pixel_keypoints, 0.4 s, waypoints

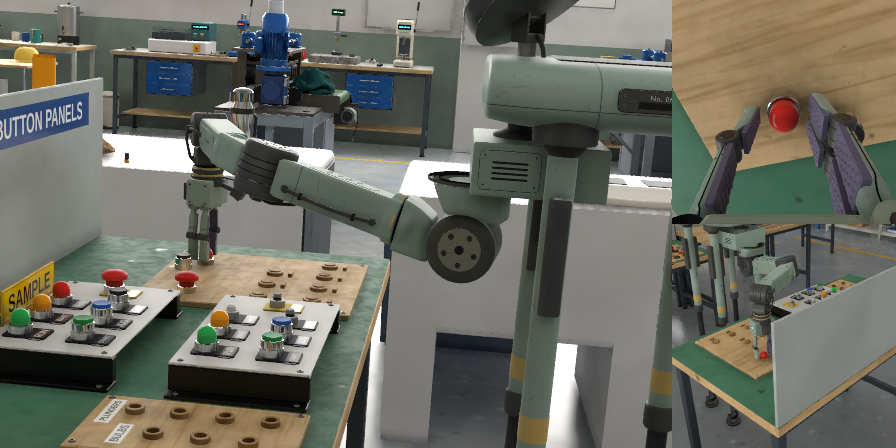R -267 51 2144, -5 98 20, -37 17 -91, 46. Base. Camera 532, 6 -98 -20

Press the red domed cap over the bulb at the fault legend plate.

R371450500373533492367537509 B500500500
